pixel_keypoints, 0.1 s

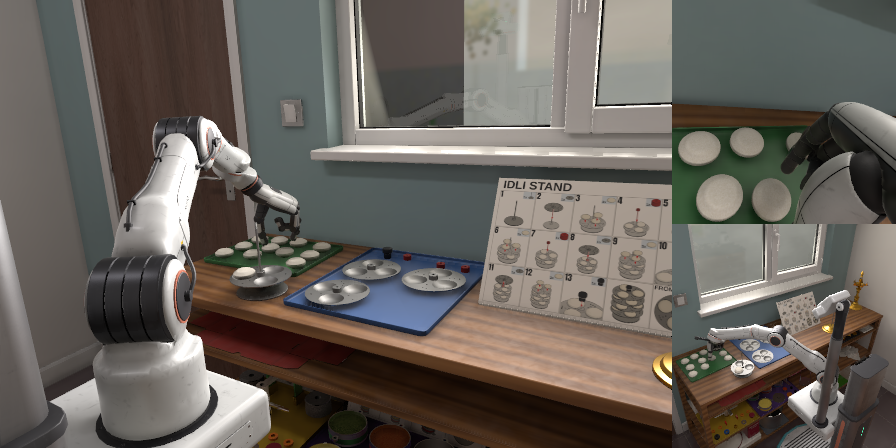R -171 40 1554, -3 90 44, 92 -15 35, 43, tips 22 22 177, 22 111 178, 9 62 106, -14 58 93, -31 55 85. Base. Camera 1312, -6 -97 -25

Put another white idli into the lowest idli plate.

R443466501433523500456517502t500500500i500499500m500500500r500500500l500500500 B500500500
